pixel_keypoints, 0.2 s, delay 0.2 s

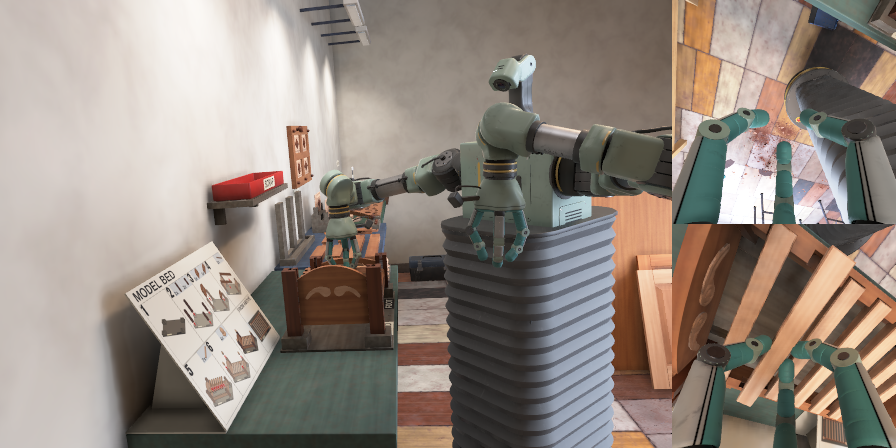R 27 127 1483, 11 99 13, -13 14 -98, 20, tips 0 -23 147, 12 10 144, -12 10 144. L 306 60 979, 3 98 21, -71 -13 70, 38, tips 0 28 147, 23 -13 147, -23 -13 146. Base. Camera 506, -8 -98 -17

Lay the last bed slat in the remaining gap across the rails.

R504504500509564495508567505t500509497i496495498m504495498 L661453500644542502674550498t500500500i500500500m500500500 B500500500
